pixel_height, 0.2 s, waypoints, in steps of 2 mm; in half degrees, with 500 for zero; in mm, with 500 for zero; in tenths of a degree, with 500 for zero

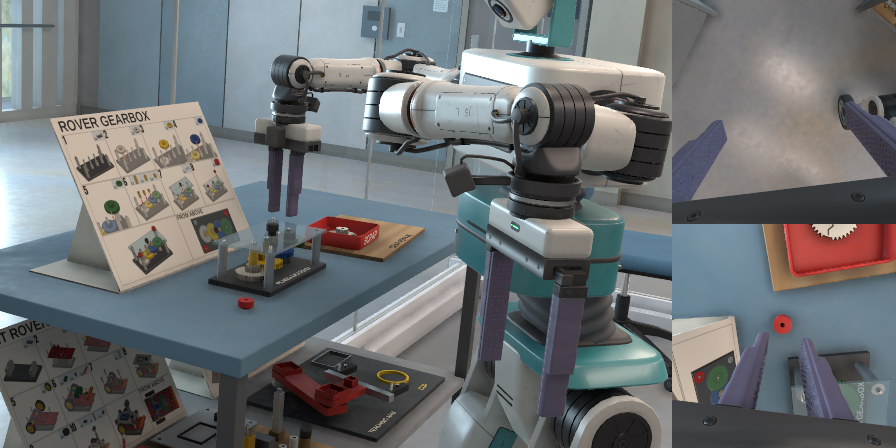R -70 413 1826, 0 100 0, 79 0 -62, 34. L 211 357 911, 0 100 0, -26 0 96, 128. Base. Camera 1351, 2 23 97, 100 -8 0

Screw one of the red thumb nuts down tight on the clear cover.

R281221455500519500500 L518373497
